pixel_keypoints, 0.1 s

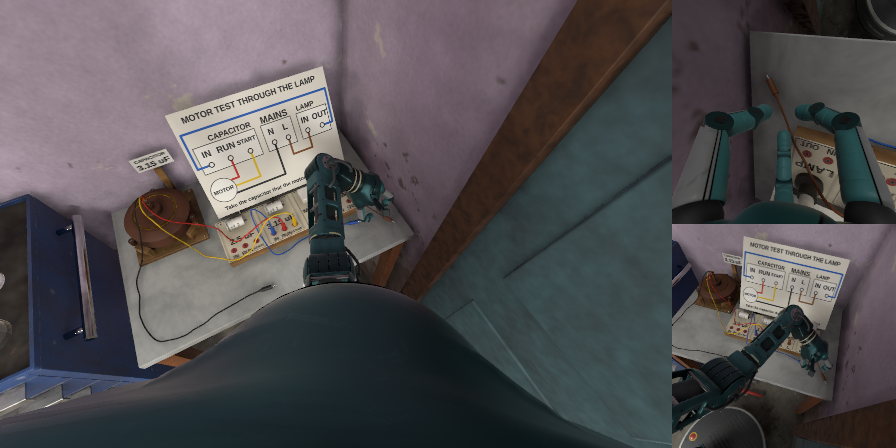R 107 -47 878, 31 36 88, -95 18 26, 32, tips 0 -25 152, 21 12 152, -21 12 152. Camera 818, 0 -49 -87

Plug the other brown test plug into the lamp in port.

R535459524553480519538486520t500501499i500500500m500500500
